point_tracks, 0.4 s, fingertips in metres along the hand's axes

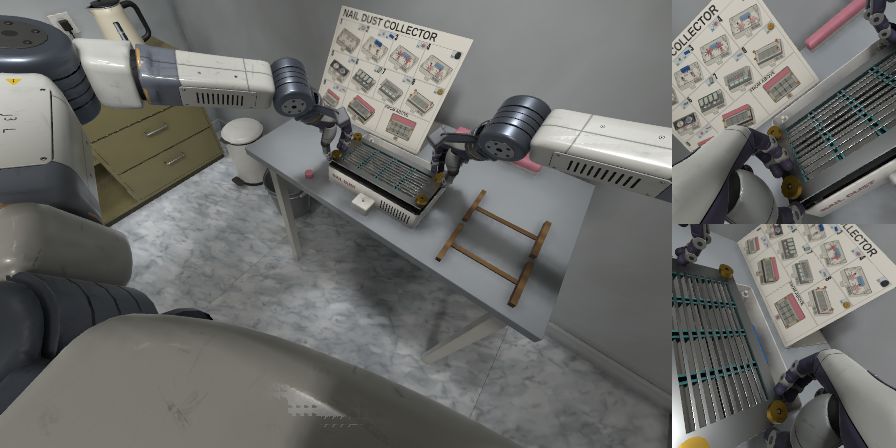R 245 -115 603, 0 57 82, -3 -82 57, 34, tips 14 22 124, 23 71 125, 6 71 126, -10 40 66, -21 39 60. L 0 -186 654, 2 57 82, -62 65 -44, 34, tips 15 -22 124, 24 -72 125, 6 -72 125, -10 -40 66, -22 -39 59. Base. Head 23 54. Camera 520, 0 -58 -81
0: (460.6, 129.1, 0.504)
1: (443.2, 182.3, 0.588)
2: (437.1, 165.6, 0.619)
3 thumb: (0.014, 0.022, 0.124)
4 index: (0.023, 0.071, 0.125)
5 middle: (0.006, 0.071, 0.126)
6 ring: (-0.010, 0.040, 0.066)
7 little: (-0.021, 0.039, 0.060)
10: (334.0, 104.6, 0.556)
11: (328.1, 155.3, 0.642)
12: (341.5, 144.1, 0.666)
13 thumb: (0.015, -0.022, 0.124)
14 index: (0.024, -0.072, 0.125)
15 middle: (0.006, -0.072, 0.125)
16 ring: (-0.010, -0.040, 0.066)
17 little: (-0.022, -0.039, 0.059)
base: (0.000, 0.000, 0.000)
head: (0.398, 0.949)

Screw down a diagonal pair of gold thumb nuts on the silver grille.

0: (460.9, 130.0, 0.507)
1: (448.8, 181.4, 0.593)
2: (430.8, 167.7, 0.618)
3 thumb: (0.015, 0.021, 0.124)
6 ring: (-0.010, 0.040, 0.065)
10: (334.7, 105.3, 0.556)
11: (334.0, 157.2, 0.639)
12: (335.7, 143.1, 0.670)
13 thumb: (0.015, -0.023, 0.124)
15 middle: (0.006, -0.071, 0.125)
16 ring: (-0.010, -0.040, 0.065)
